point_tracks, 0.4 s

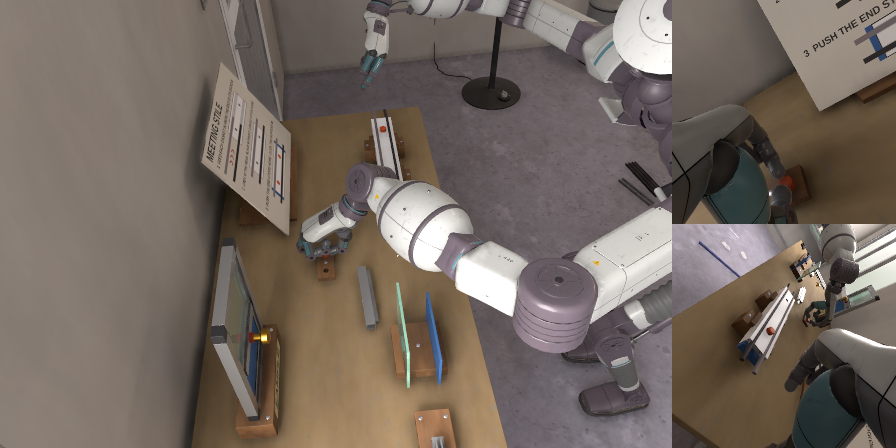R 81 -432 1643, -35 67 66, 2 71 -71, 47, tips 22 12 153, 22 104 155, 9 55 93. L -23 76 1341, 10 69 72, 98 -18 4, 0, tips 24 -44 133, 27 -75 135, 9 -55 87. Base. Camera 1024, -10 -69 -71
0: (379.6, 38.0, 1.564)
1: (362.4, 68.6, 1.667)
2: (363.6, 80.6, 1.619)
3: (0.022, 0.012, 0.153)
4: (0.022, 0.104, 0.155)
5: (0.009, 0.055, 0.093)
10: (319.7, 219.7, 1.255)
11: (329.7, 254.1, 1.341)
12: (321.3, 255.7, 1.340)
13: (0.024, -0.044, 0.133)
14: (0.027, -0.075, 0.135)
15: (0.009, -0.055, 0.087)
base: (0.000, 0.000, 0.000)

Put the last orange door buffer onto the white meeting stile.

0: (379.5, 38.0, 1.564)
1: (362.3, 68.5, 1.667)
2: (363.5, 80.5, 1.619)
3: (0.022, 0.012, 0.154)
4: (0.021, 0.104, 0.155)
5: (0.009, 0.055, 0.094)
10: (319.3, 214.8, 1.244)
11: (329.3, 249.8, 1.331)
12: (320.9, 251.3, 1.330)
13: (0.025, -0.051, 0.129)
14: (0.028, -0.069, 0.133)
15: (0.009, -0.055, 0.084)
